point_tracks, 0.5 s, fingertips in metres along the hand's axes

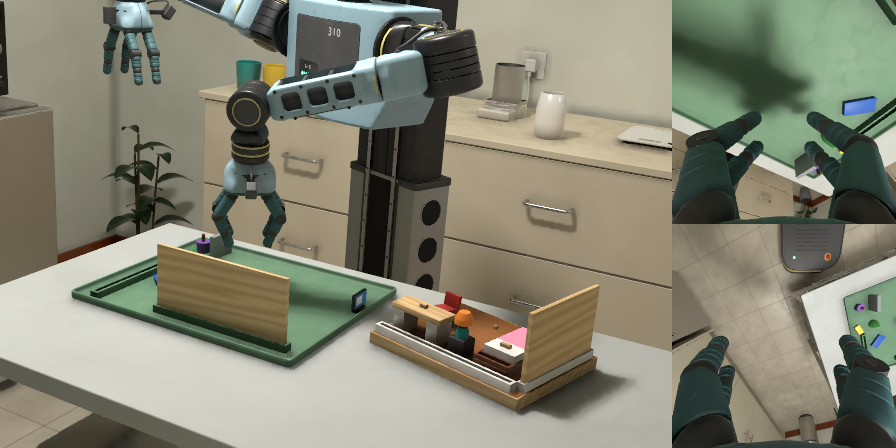R -391 -290 1745, -6 95 31, 63 28 -73, 112, tips 19 -66 131, 19 66 131, -19 66 131, -19 -66 131. L -144 17 1497, -6 90 43, -99 -2 -12, 46, tips 19 31 131, 19 -31 131, -19 -31 131, -19 32 131. Base. Camera 577, 6 -95 -31
0: (129.8, 7.0, 1.708)
1: (114.8, 66.0, 1.793)
2: (146.7, 76.8, 1.697)
3 thumb: (0.019, -0.066, 0.131)
4 index: (0.019, 0.066, 0.131)
5 middle: (-0.019, 0.066, 0.131)
6 ring: (-0.019, -0.066, 0.131)
10: (249.1, 165.4, 1.446)
11: (227.0, 233.2, 1.493)
12: (267.6, 233.8, 1.501)
13 thumb: (0.019, 0.031, 0.131)
14 index: (0.019, -0.031, 0.131)
15 middle: (-0.019, -0.031, 0.131)
16 ring: (-0.019, 0.032, 0.131)
base: (0.000, 0.000, 0.000)

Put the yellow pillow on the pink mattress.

0: (129.5, 7.1, 1.709)
1: (114.5, 66.1, 1.794)
2: (146.5, 76.7, 1.698)
10: (177.3, 156.7, 1.524)
11: (162.3, 218.0, 1.586)
12: (199.4, 222.1, 1.577)
15 middle: (-0.019, -0.032, 0.131)
